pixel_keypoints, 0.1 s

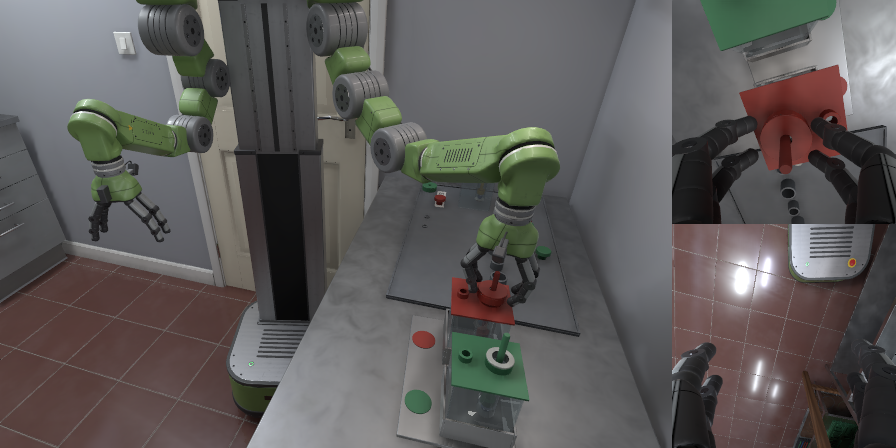R -470 18 912, 1 86 52, 100 1 -4, 126, tips 18 -74 147, 18 74 147, -18 74 147, -18 -74 147. L 292 116 733, 1 86 52, -85 -26 46, 51, tips 18 33 147, 18 -34 146, -18 -34 147, -18 34 147. Base. Camera 1454, -1 -86 -52

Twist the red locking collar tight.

R280440500 L670513502635586497678602505t500501500i500500500m500500500r500500500
